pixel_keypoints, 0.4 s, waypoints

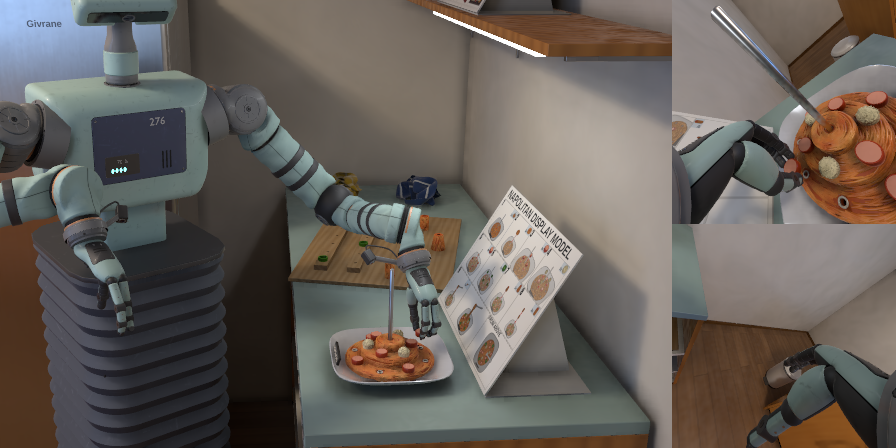R -339 138 1271, -1 95 32, 59 26 -76, 81, tips 13 -10 103, 18 89 104, 3 90 105. L 160 199 1572, 0 95 32, -45 -29 85, 17, tips 13 -23 105, 18 -53 106, 3 -53 105. Base. Camera 752, 0 -95 -32

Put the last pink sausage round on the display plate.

R272523500t500500500i500500500 L586570501580655497587662505t502494499i499504499m500501499 B500500500
